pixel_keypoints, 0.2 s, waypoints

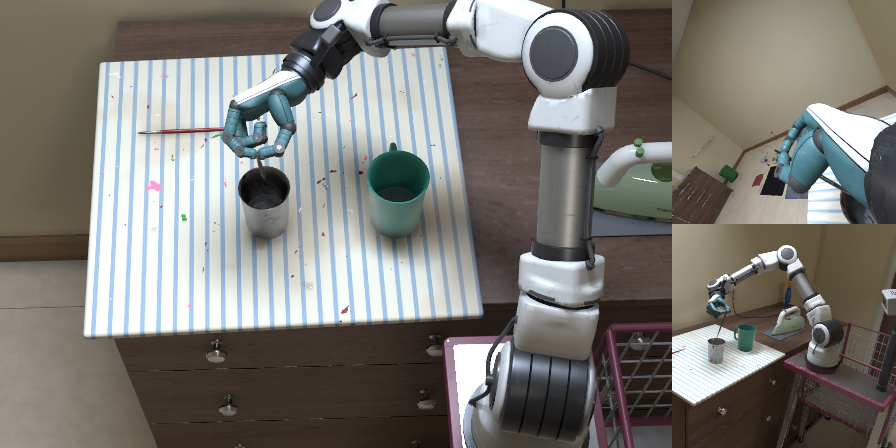R -110 -83 1520, -1 97 -25, -100 -1 1, 0, tips 18 37 106, 20 51 107, 6 45 64, -10 42 58. Camera 1531, 0 -51 -86

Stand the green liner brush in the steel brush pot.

R423303523427424523413424523t500504498i501496497m500500500r500499501
